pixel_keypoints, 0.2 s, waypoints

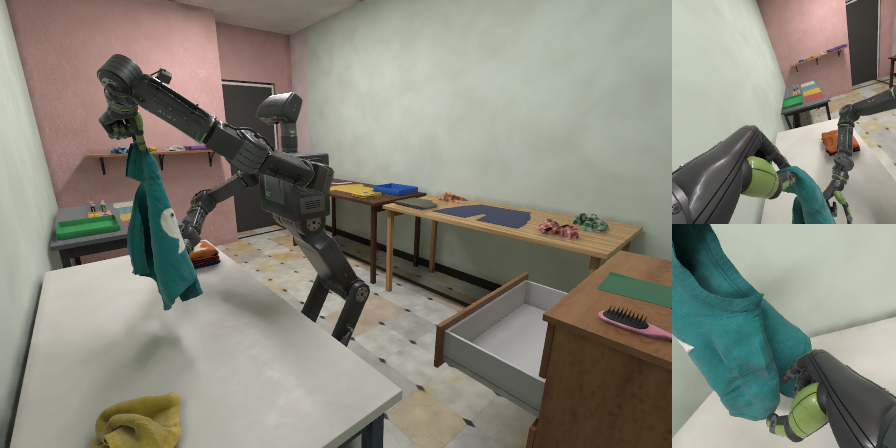R -507 164 1047, 62 54 -57, -75 18 -64, 31, tips 15 15 124, 15 79 125, 6 44 74, -10 41 66, -22 39 59. L -519 -206 862, 1 77 64, 80 38 -47, 0, tips 16 -38 125, 17 -50 125, 6 -45 63, -10 -43 56, -22 -42 51. Base. Camera 1370, -2 -96 -27

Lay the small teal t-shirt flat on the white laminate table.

R330541500352570503332579497t500500500i500500500m500500500r500500500l501500501 L284314500306384500302381500t504459478i508538475m500500500r500500500l501501500 B500500500
